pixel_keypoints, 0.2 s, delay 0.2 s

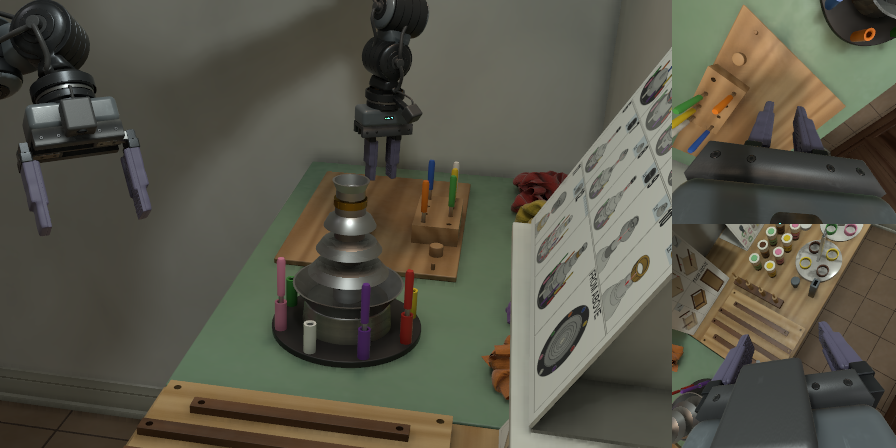R -257 -12 941, 29 93 -22, -88 17 -45, 94. L 82 -96 1616, -3 92 39, -95 10 -31, 29. Camera 1561, 2 -92 -39

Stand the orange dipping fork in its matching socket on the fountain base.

R234330500311469499204496499 L585313535570408535593403534
